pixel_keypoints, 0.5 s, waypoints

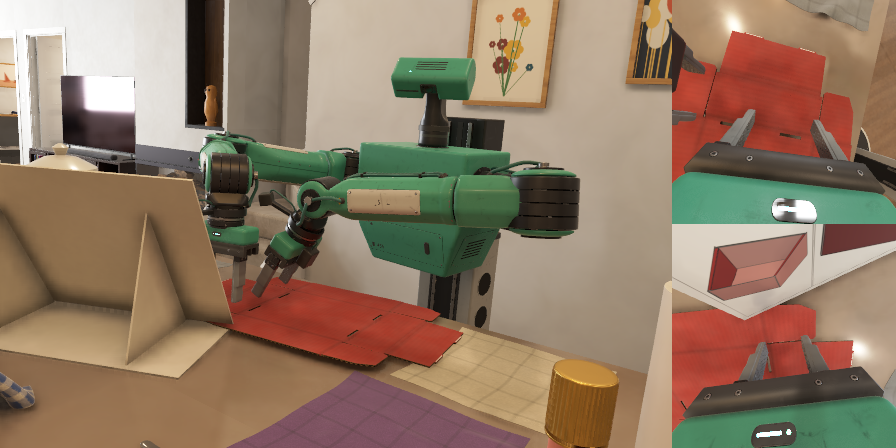R -200 120 985, -7 99 14, -90 -13 42, 50. L -123 114 1084, -47 77 42, 46 -18 87, 83. Base. Camera 1286, 6 -98 -20

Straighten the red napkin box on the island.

R394488522406592521375581521 L461527479447588480418608484 B500500500
